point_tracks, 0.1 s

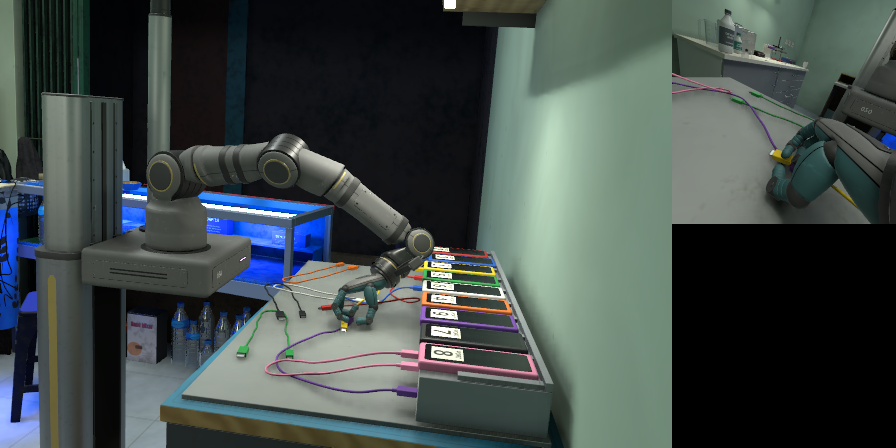R 30 192 1166, -15 92 -36, -98 -19 -7, 5, tips 14 27 90, 15 51 91, 5 36 62. Base. Camera 1250, 6 -98 -17
0: (359.3, 264.4, 1.209)
1: (357.0, 325.6, 1.167)
2: (344.2, 323.3, 1.165)
3: (0.014, 0.027, 0.090)
4: (0.015, 0.051, 0.091)
5: (0.005, 0.036, 0.062)
base: (0.000, 0.000, 0.000)

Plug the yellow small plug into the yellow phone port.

0: (357.9, 265.5, 1.209)
1: (355.9, 326.8, 1.167)
2: (342.6, 324.4, 1.165)
4: (0.014, 0.054, 0.093)
